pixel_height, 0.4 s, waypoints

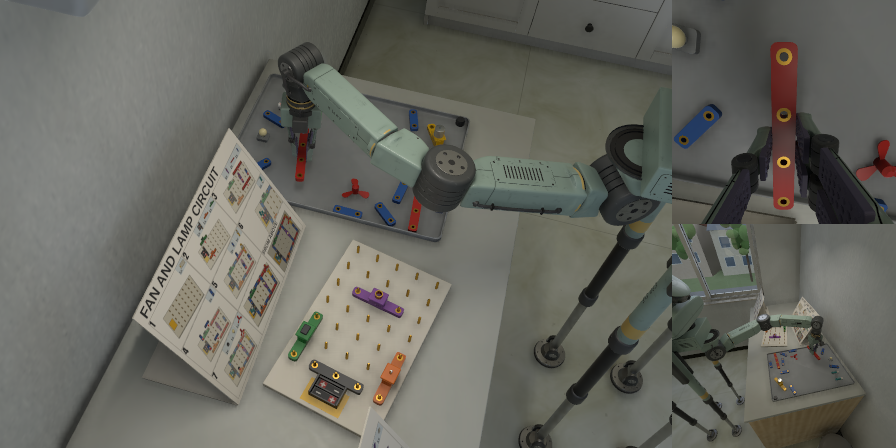R -41 1156 1021, 0 100 0, 100 0 -5, 19. Base. Camera 1227, 2 82 58, 100 -3 0

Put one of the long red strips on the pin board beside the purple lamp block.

R319188099500523500492 B500500500
